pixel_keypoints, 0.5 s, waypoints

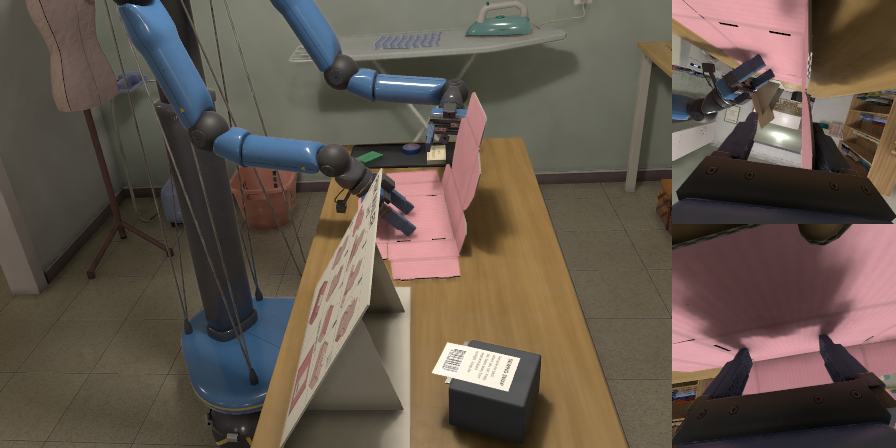R 167 -14 1522, 77 57 27, 6 -48 87, 94. L 269 -193 1606, -23 71 -66, 97 9 -23, 70. Base. Camera 749, -10 -87 -48

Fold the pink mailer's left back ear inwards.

R532456506571521506569484509 L613312510624371535604370523 B500500500
